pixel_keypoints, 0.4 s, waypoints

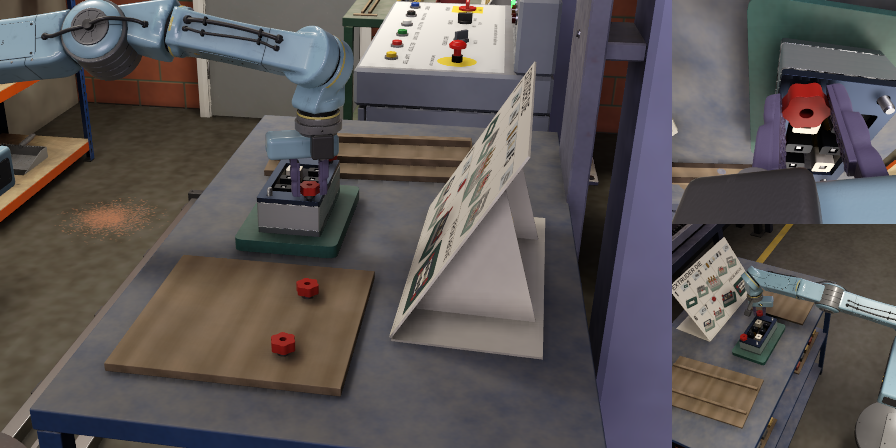R -26 -58 1330, 0 90 43, -99 7 -15, 29. Base. Camera 615, 0 -90 -43

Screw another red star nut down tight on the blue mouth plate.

R479333491485450485475445499 B500500500
